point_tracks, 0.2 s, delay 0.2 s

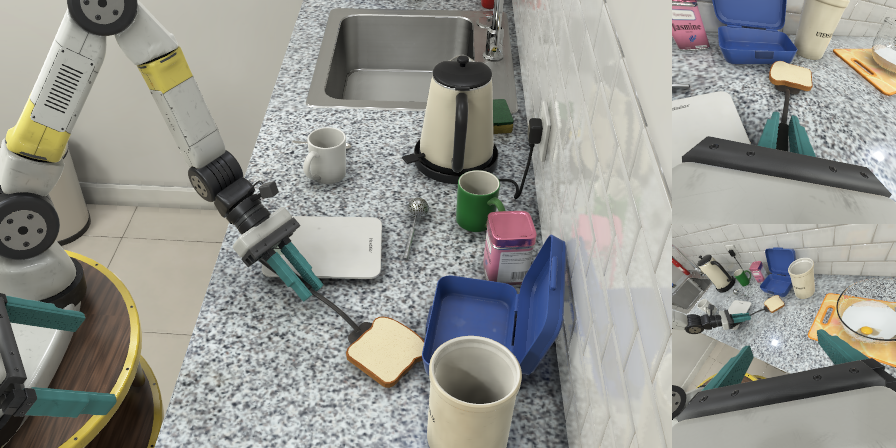R -278 151 870, 62 23 75, 47 66 -59, 110. L -46 113 1378, 64 77 -7, -66 50 -56, 18. Camera 1929, -3 -76 -65
0: (-20.1, 347.4, 0.781)
1: (68.4, 317.1, 0.909)
2: (101.2, 406.3, 0.832)
10: (265.2, 235.1, 1.386)
11: (301.1, 293.6, 1.367)
12: (316.0, 281.6, 1.388)

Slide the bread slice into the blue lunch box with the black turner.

0: (-19.8, 347.0, 0.781)
1: (68.7, 316.7, 0.909)
2: (101.5, 405.9, 0.832)
10: (249.3, 225.8, 1.397)
11: (292.2, 276.1, 1.369)
12: (300.0, 269.9, 1.381)
